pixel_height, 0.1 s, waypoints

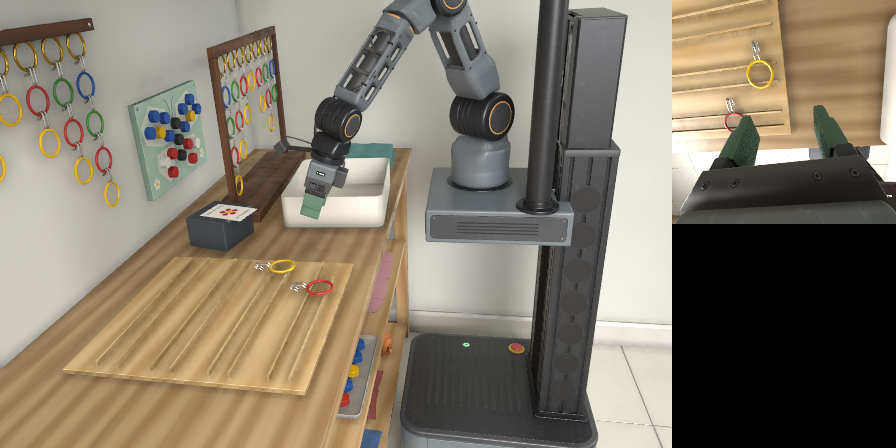R -75 437 1098, -33 94 2, 14 3 99, 67. Base. Camera 580, -3 40 91, 100 7 0

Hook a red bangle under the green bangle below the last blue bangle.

R317230114502502502500 B500500500
